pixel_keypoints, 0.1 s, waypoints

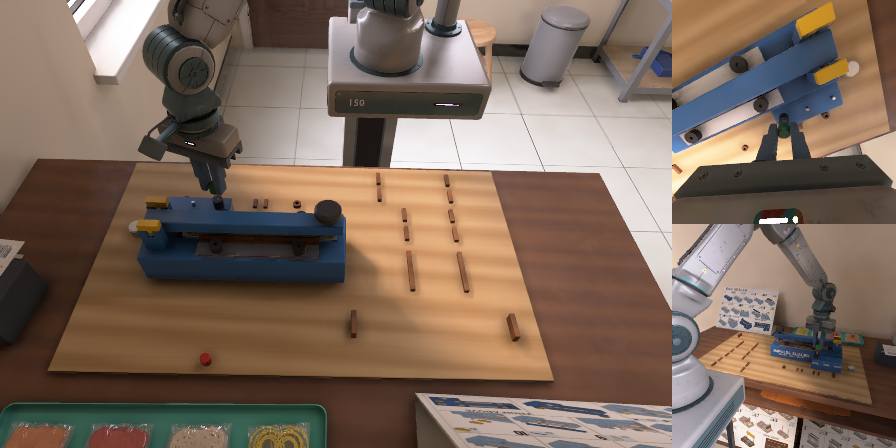R -205 -66 732, -3 63 77, -94 -29 21, 17. Base. Camera 646, 3 -63 -77

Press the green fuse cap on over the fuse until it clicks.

R362358507385447508370440505 B500500500
